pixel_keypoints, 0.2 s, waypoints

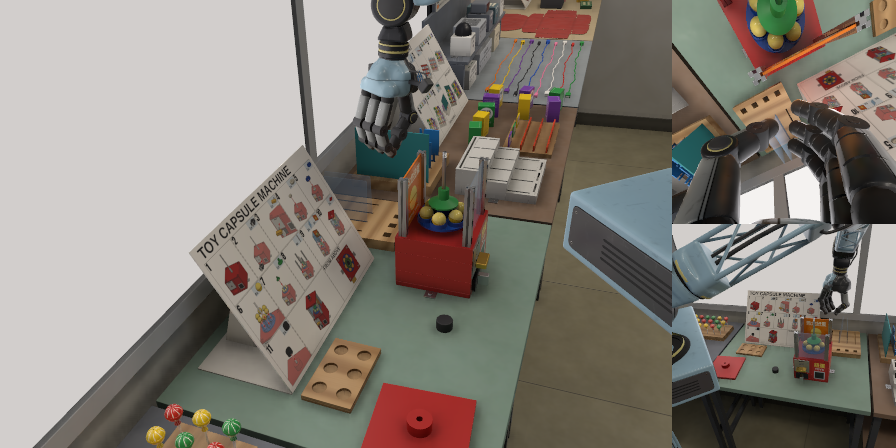R 109 -173 1284, -2 89 46, -78 27 -56, 13, tips 0 -19 176, 30 17 178, 0 17 178, -30 17 178. Camera 785, -7 -85 -52

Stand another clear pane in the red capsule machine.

R537301530541379531530385525t500499500i500500500m500500500r500500500
